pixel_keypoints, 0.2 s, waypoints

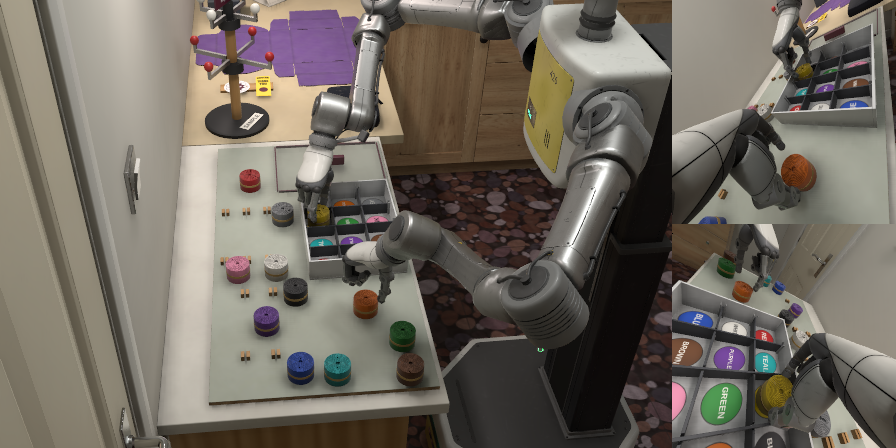R -41 -32 1891, 0 78 63, -40 57 -72, 31, tips 13 16 134, 16 78 135, 7 48 68, -11 47 60. L 64 131 1671, -1 79 62, 79 38 -48, 39, tips 12 -12 134, 16 -89 135, 6 -47 80, -11 -44 72. Base. Camera 1217, 0 -78 -62

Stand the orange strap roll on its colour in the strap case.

R481418502485475499478487505t499518497i502482496m500500500r500500500 L532526500542604499517583501t500500500i500500500m500500500r501500500 B500500500
